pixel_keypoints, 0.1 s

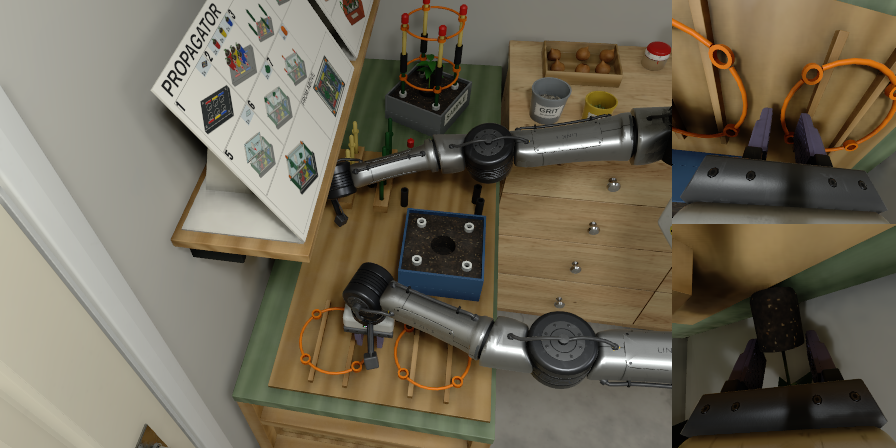R -78 -94 1407, -48 2 88, -65 67 -37, 51. L 70 226 1144, 7 63 77, -98 -11 17, 30. Base. Camera 1093, -7 -63 -77

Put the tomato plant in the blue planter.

R490437500476430499459454501 L532619500 B500500500
